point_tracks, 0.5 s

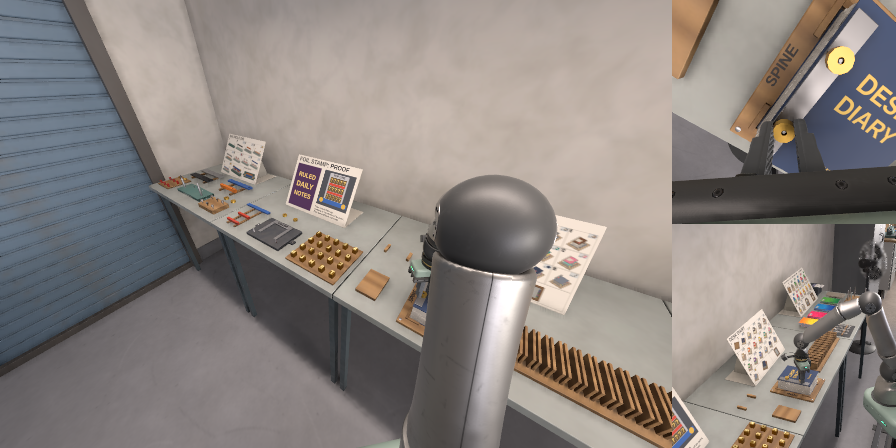R 270 211 689, 0 83 56, 100 -4 6, 20. Base. Head -9 34. Camera 654, 0 -83 -56
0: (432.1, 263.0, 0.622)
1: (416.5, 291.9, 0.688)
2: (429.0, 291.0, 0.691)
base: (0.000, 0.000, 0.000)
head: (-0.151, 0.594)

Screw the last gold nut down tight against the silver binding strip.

0: (432.1, 263.0, 0.622)
1: (415.5, 293.7, 0.682)
2: (429.9, 289.2, 0.696)
